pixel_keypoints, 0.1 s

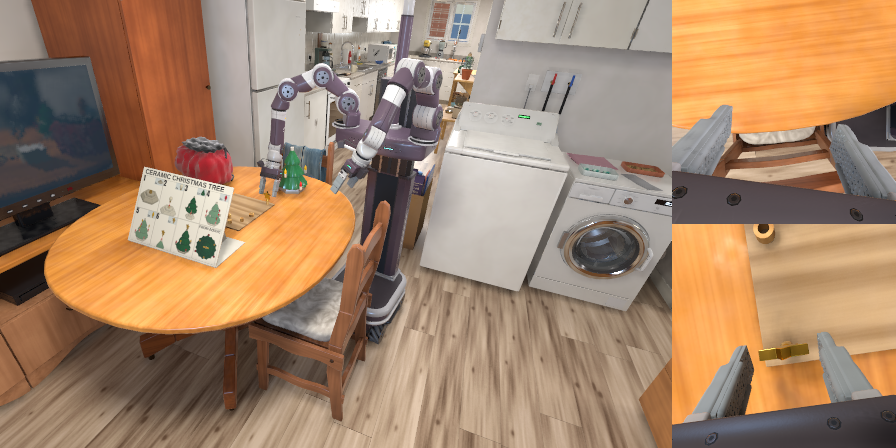R -333 -151 1732, -21 97 11, -92 -23 31, 62. L 26 -140 1318, -45 65 61, 60 -29 75, 94. Base. Camera 822, 6 -86 -50

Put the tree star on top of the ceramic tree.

R436416500440455499423449501 L522406500 B500500500
